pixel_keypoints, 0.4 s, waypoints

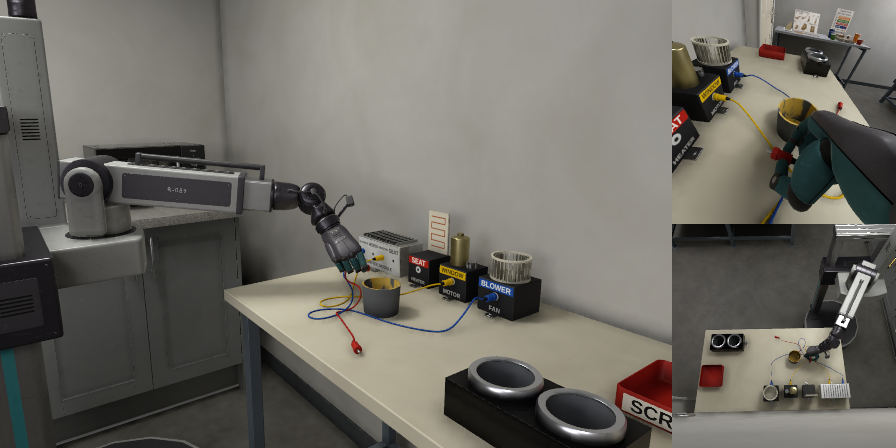R 68 123 1251, 42 82 38, 31 27 -91, 0, tips 18 35 104, 19 59 104, 7 32 70, -8 29 64, -17 31 57. Base. Camera 1297, -1 -98 -21

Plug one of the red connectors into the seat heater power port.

R530518497541569511547575509t501508496i502490494m500500500r500500498l501500501 B500500500
